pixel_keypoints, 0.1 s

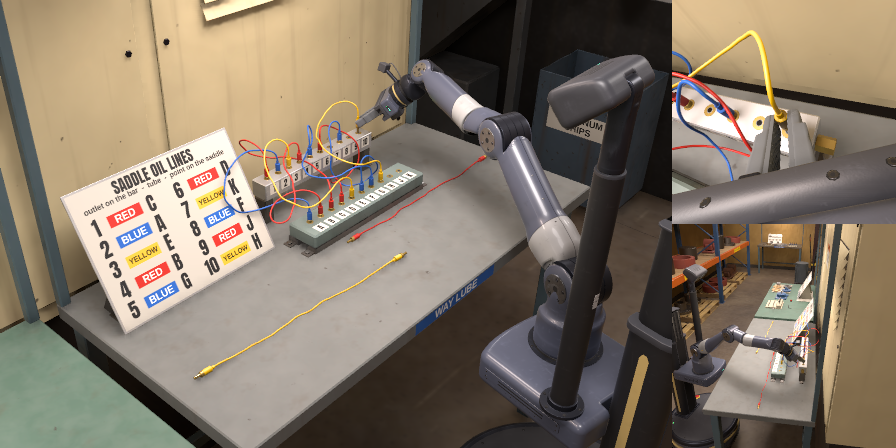R 69 -279 2146, -75 45 49, 22 -52 83, 10. Base. Camera 1937, 0 -84 -54

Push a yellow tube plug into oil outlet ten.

R559314502523352504525347500 B500500500
